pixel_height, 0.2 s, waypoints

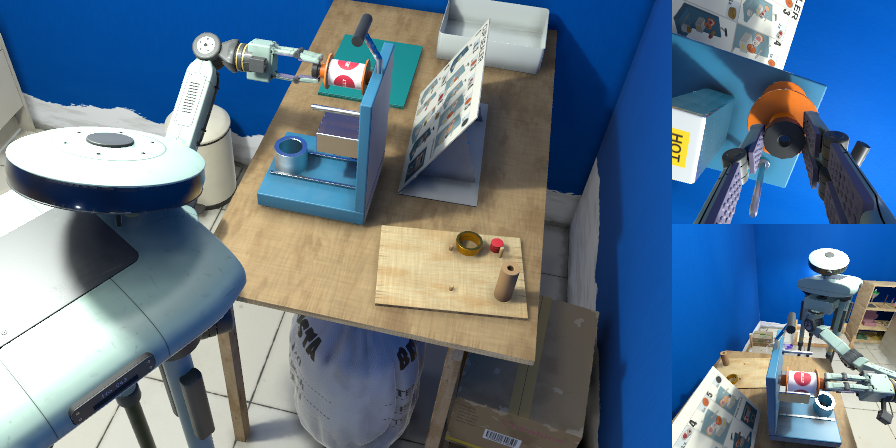R -34 912 1360, 97 0 -24, 8 -95 30, 36. Base. Camera 1196, 2 72 69, 100 -2 0

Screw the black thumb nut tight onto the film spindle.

R312068285558501485493
